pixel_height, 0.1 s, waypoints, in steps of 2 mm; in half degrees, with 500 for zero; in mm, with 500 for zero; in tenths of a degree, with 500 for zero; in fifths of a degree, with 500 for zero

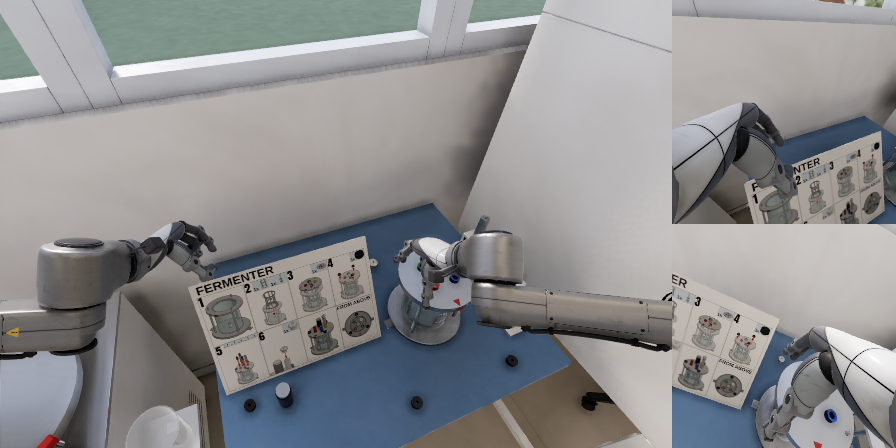R 167 593 401, -19 98 -5, -25 0 97, 104, tips 9 -10 133, 26 113 135, 7 113 135, -11 43 71. L -236 498 384, 55 82 16, 27 0 -96, 18, tips 16 -27 122, 18 -75 123, 7 -47 80, -11 -43 71. Base. Head -4 46. Camera 1621, 0 72 69, 100 0 0

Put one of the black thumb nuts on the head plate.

R411279514499499500500t500500500i500500500m500500500r500501499 L214258562500500500501t500500500i500500500m500500500r500499500 B430498595 E500500
